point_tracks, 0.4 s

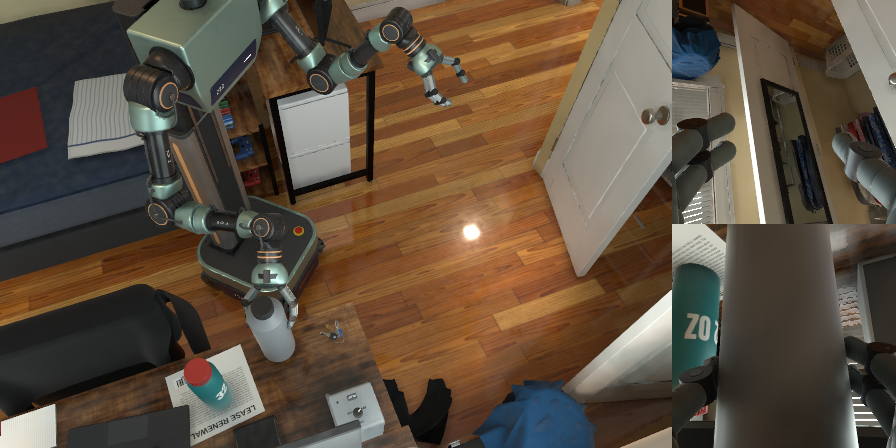R -163 241 1255, 1 100 3, 100 -1 -6, 81, tips 0 -50 145, 12 48 147, -12 48 147. L 323 -367 1386, 71 64 30, 61 -77 19, 71, tips 0 45 145, 12 -43 146, -12 -43 147. Camera 1352, -5 -56 -83
0: (268.8, 272.2, 1.252)
1: (249.1, 320.3, 1.258)
2: (289.6, 320.6, 1.252)
3: (0.000, -0.050, 0.145)
4: (0.012, 0.048, 0.147)
5: (-0.012, 0.048, 0.147)
10: (424.1, 56.7, 1.350)
11: (462.3, 77.0, 1.395)
12: (443.6, 100.9, 1.377)
13: (0.000, 0.045, 0.145)
14: (0.012, -0.043, 0.146)
15: (-0.012, -0.043, 0.147)

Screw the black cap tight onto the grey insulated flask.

0: (268.3, 281.8, 1.268)
1: (247.8, 327.4, 1.277)
2: (281.4, 331.2, 1.267)
3: (0.000, -0.023, 0.142)
4: (0.012, 0.026, 0.145)
5: (-0.012, 0.027, 0.145)
10: (424.1, 56.5, 1.351)
11: (462.3, 76.8, 1.395)
12: (443.6, 100.8, 1.378)
14: (0.012, -0.044, 0.146)
